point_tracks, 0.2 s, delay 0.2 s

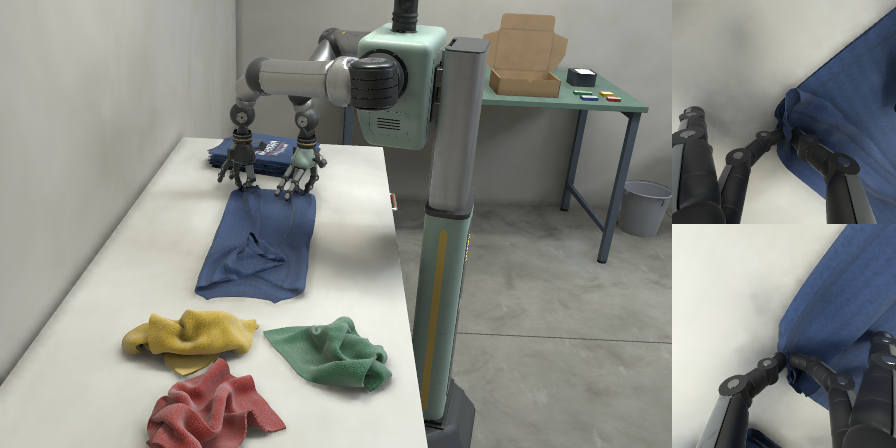R -97 -105 2187, -4 91 41, -73 25 -64, 0, tips 0 -5 145, 23 95 135, 0 12 144, -23 96 135. L -295 -118 2183, -5 91 41, 69 33 -64, 1, tips 0 14 145, 23 -91 139, 0 -4 147, -23 -90 139. Base. Camera 1625, 5 -91 -41
0: (305.3, 153.5, 2.138)
1: (306.6, 188.9, 2.193)
2: (301.9, 190.3, 2.180)
3: (0.000, -0.005, 0.145)
4: (0.023, 0.095, 0.135)
5: (0.000, 0.012, 0.144)
6: (-0.023, 0.096, 0.135)
10: (241.5, 149.3, 2.134)
11: (243.6, 186.6, 2.176)
12: (239.6, 184.7, 2.190)
13: (0.000, 0.014, 0.145)
14: (0.023, -0.091, 0.139)
15: (0.000, -0.004, 0.147)
16: (-0.023, -0.090, 0.139)
base: (0.000, 0.000, 0.000)

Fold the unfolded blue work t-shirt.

0: (305.3, 149.6, 2.129)
1: (306.6, 185.3, 2.185)
2: (302.0, 186.7, 2.172)
3: (0.000, 0.020, 0.129)
4: (0.023, 0.088, 0.141)
5: (0.000, -0.023, 0.124)
6: (-0.023, 0.087, 0.141)
10: (241.1, 145.7, 2.126)
11: (243.0, 183.3, 2.168)
12: (239.4, 181.4, 2.181)
13: (0.000, -0.014, 0.129)
14: (0.023, -0.086, 0.142)
15: (0.000, 0.034, 0.118)
16: (-0.023, -0.079, 0.144)
